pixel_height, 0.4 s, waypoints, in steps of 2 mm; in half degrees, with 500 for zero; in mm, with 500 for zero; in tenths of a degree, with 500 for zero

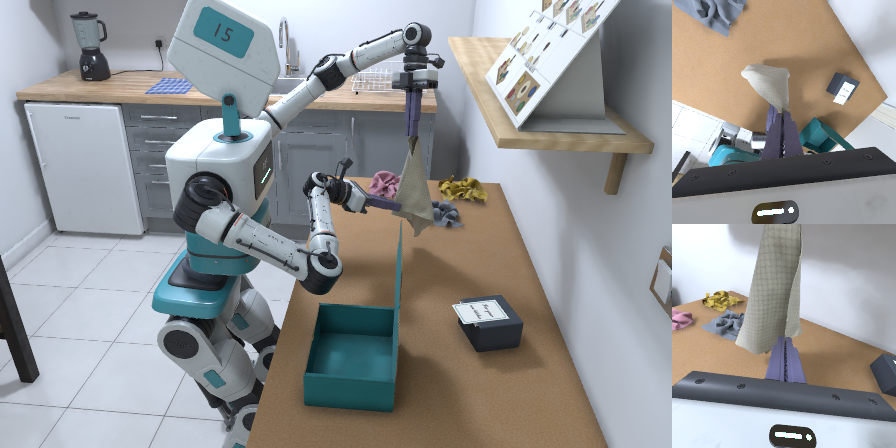R 175 690 1420, 87 38 31, 34 0 -94, 2. L 213 481 1463, -3 95 -31, 64 -22 -74, 3. Base. Camera 1673, 0 47 88, 100 0 0

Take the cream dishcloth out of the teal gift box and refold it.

R394205492499499501498 L411131596501504499502 B500500500
